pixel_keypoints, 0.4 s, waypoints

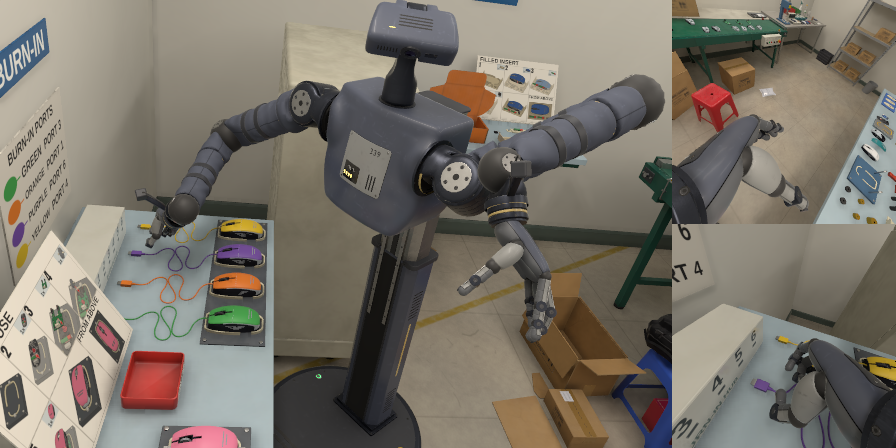R -499 41 1574, -57 72 40, -10 -54 83, 18, tips 17 24 107, 17 70 107, 6 44 75, -10 40 66, -22 39 60. L 240 126 858, -55 82 -18, -83 -53 16, 96, tips 15 12 123, 21 -106 124, 4 -106 125, -13 -107 122, -28 -104 102. Base. Camera 991, 14 -84 -53

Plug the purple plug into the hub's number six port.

R325489510304543508307529512t500500500i500500500m500500500r500500500l500500500 L702527499 B500500500
